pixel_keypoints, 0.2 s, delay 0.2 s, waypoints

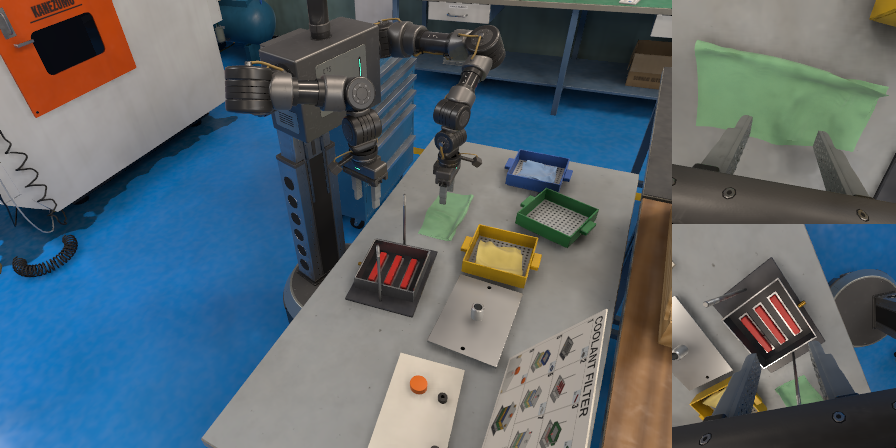R 81 -66 1237, 10 76 64, -70 -40 59, 50. L 362 -98 1556, 9 76 64, -47 60 -64, 64. Base. Camera 1041, -9 -76 -64

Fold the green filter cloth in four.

R520408492532473494515459491 L611409500604466500613445500 B500500500
